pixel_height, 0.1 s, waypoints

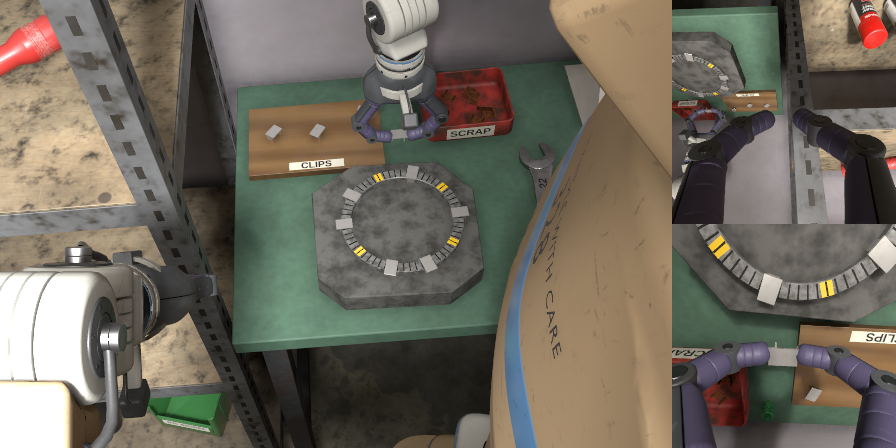R 39 828 684, 0 100 0, -100 0 -8, 18, tips 0 -18 130, 0 16 130. L -190 606 340, -4 83 56, -100 0 -7, 14, tips 0 15 146, 0 -15 147. Base. Camera 896, -5 83 55, 100 6 0

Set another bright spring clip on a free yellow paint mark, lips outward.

R419157068500464500485t500503498i500495498 L166285289500500501501t500500500i500500500 B500500500
